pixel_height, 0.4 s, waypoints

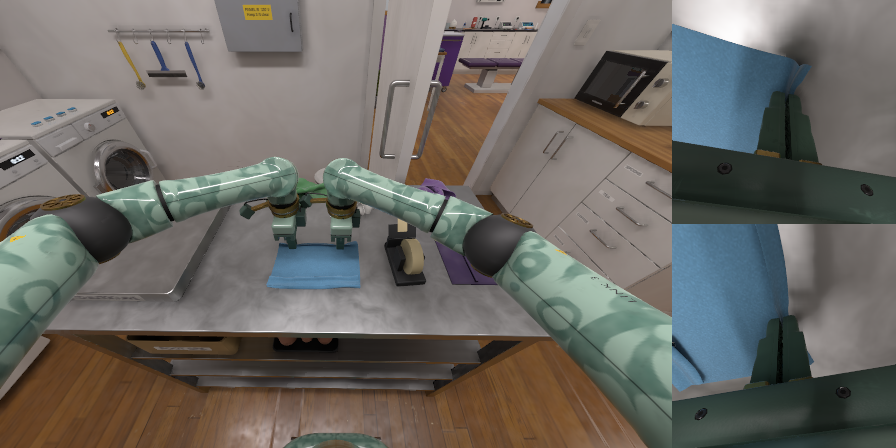R 11 465 390, -1 100 0, 0 0 100, 2. L -118 465 391, 0 100 -1, -1 1 100, 2. Base. Head 0 45. Camera 478, 0 71 71, 100 0 0

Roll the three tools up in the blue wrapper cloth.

R339242018500500500498 L291242016499500500498 B500500500 E500500
